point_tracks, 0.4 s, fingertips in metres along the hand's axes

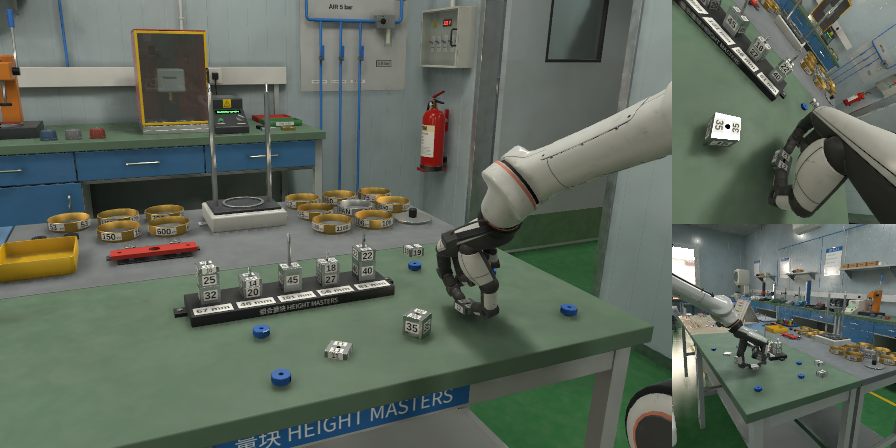R 236 149 987, 19 92 35, -37 -26 89, 17, tips 24 39 154, 25 91 156, 9 64 89, -14 61 80, -31 59 72. Base. Camera 1219, 1 -96 -29
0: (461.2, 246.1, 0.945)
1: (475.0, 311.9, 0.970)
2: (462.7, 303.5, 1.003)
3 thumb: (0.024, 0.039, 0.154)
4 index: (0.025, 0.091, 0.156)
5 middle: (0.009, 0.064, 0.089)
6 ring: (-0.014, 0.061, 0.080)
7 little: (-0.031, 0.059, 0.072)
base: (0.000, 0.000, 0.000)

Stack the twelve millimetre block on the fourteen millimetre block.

0: (426.2, 209.3, 0.934)
1: (438.7, 275.2, 0.966)
2: (432.1, 270.9, 0.986)
3 thumb: (0.025, 0.043, 0.154)
4 index: (0.026, 0.087, 0.155)
5 middle: (0.009, 0.063, 0.092)
6 ring: (-0.015, 0.061, 0.081)
7 little: (-0.030, 0.058, 0.074)
